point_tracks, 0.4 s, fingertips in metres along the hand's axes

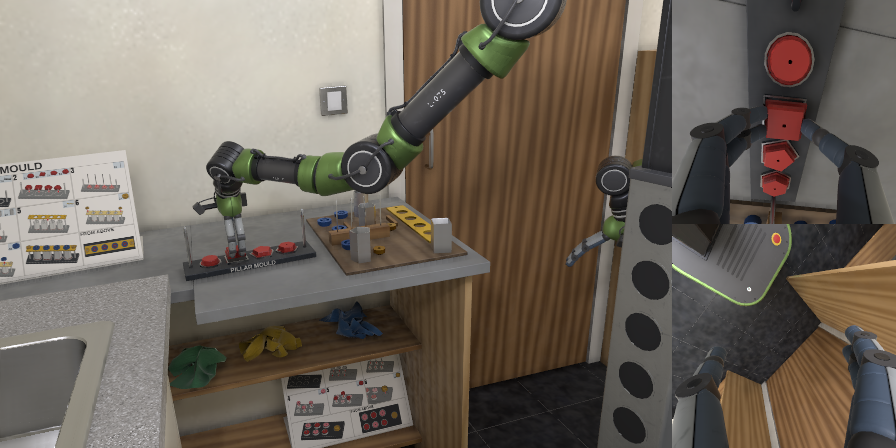R 628 110 1266, -20 86 48, -89 -37 28, 126, tips 0 -75 146, 12 74 147, -12 74 147. L -248 57 1321, 6 94 33, -34 -29 89, 34, tips 0 26 145, 12 -25 147, -12 -25 147. Base. Camera 1384, -6 -94 -33
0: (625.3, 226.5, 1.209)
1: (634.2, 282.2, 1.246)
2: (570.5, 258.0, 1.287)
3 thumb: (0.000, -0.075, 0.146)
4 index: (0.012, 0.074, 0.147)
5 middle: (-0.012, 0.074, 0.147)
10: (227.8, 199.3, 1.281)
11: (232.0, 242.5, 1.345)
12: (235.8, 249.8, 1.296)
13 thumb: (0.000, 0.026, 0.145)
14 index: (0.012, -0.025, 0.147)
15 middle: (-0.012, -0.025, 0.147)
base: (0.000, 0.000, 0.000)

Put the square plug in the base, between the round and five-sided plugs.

0: (625.2, 226.5, 1.209)
1: (634.1, 282.2, 1.246)
2: (570.4, 258.0, 1.287)
10: (228.6, 202.3, 1.281)
11: (233.9, 245.9, 1.340)
12: (236.9, 251.4, 1.305)
13 thumb: (0.000, 0.016, 0.143)
14 index: (0.012, -0.016, 0.145)
15 middle: (-0.012, -0.017, 0.145)
